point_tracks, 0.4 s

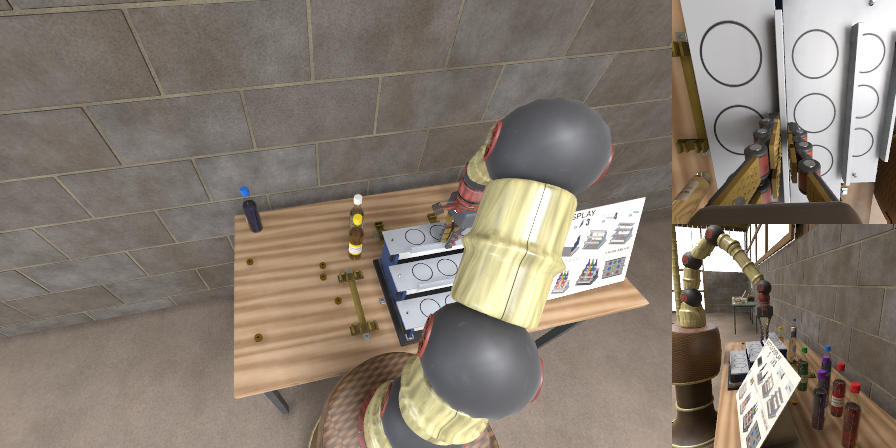R 345 54 935, 0 63 78, 20 76 -62, 6. Base. Camera 1720, 0 -63 -77
0: (459.7, 215.3, 0.841)
1: (445.3, 237.3, 0.943)
2: (448.9, 244.0, 0.927)
base: (0.000, 0.000, 0.000)

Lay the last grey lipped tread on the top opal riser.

0: (459.5, 216.2, 0.843)
1: (444.1, 236.0, 0.949)
2: (449.9, 246.9, 0.923)
